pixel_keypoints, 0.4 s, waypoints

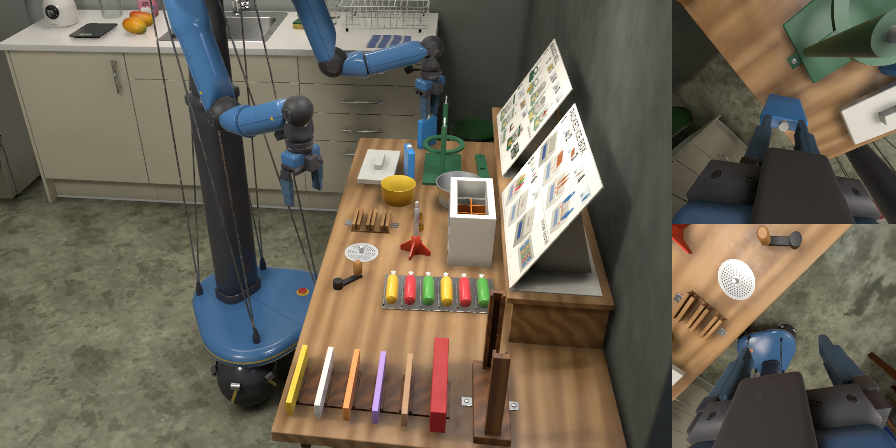R -83 -80 1772, 3 85 53, -66 42 -63, 94. L 314 -376 2350, 3 85 53, -80 34 -50, 34. Base. Camera 1063, -3 -85 -53

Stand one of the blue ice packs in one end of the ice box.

R464388500 L593286502585340502597333502 B500500500
